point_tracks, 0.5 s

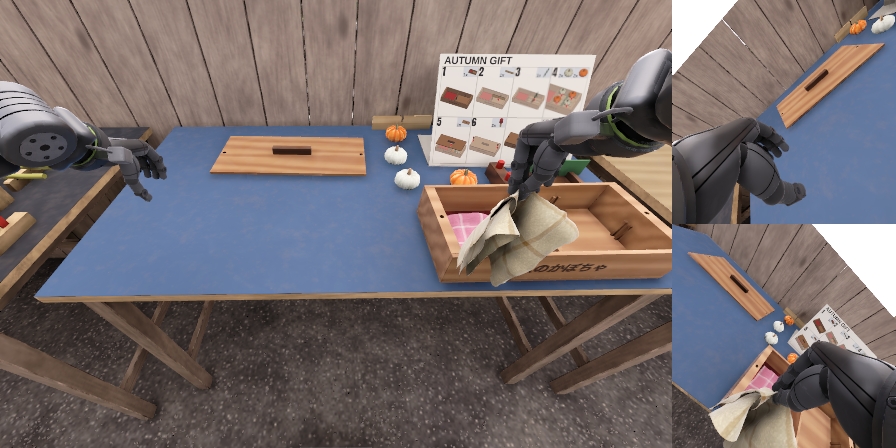R 239 -47 361, 0 69 72, -3 -72 69, 0, tips 10 32 105, 17 41 105, 3 41 106, -11 38 102, -23 40 92. L -334 -73 502, 1 63 77, 1 77 -63, 44, tips 13 -11 105, 18 -67 105, 3 -68 105, -11 -68 102, -24 -70 92. Base. Head 0 46. Camera 483, 0 -70 -72
0: (574.1, 92.7, 0.275)
1: (520.5, 192.1, 0.354)
2: (513.1, 182.5, 0.368)
3: (0.010, 0.032, 0.105)
4: (0.017, 0.041, 0.105)
5: (0.003, 0.041, 0.106)
6: (-0.011, 0.038, 0.102)
7: (-0.023, 0.040, 0.092)
10: (110.3, 123.3, 0.409)
11: (144.6, 195.8, 0.482)
12: (159.3, 171.7, 0.523)
13: (0.013, -0.011, 0.105)
14: (0.018, -0.067, 0.105)
15: (0.003, -0.068, 0.105)
16: (-0.011, -0.068, 0.102)
17: (-0.024, -0.070, 0.092)
base: (0.000, 0.000, 0.000)
head: (0.000, 0.800)

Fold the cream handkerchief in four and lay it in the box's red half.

0: (613.2, 131.3, 0.286)
1: (552.9, 219.2, 0.366)
2: (544.5, 208.9, 0.380)
3: (0.014, 0.055, 0.095)
4: (0.016, 0.029, 0.100)
5: (0.004, 0.034, 0.102)
10: (110.4, 123.3, 0.409)
11: (144.7, 195.8, 0.482)
12: (159.4, 171.6, 0.523)
14: (0.017, -0.067, 0.105)
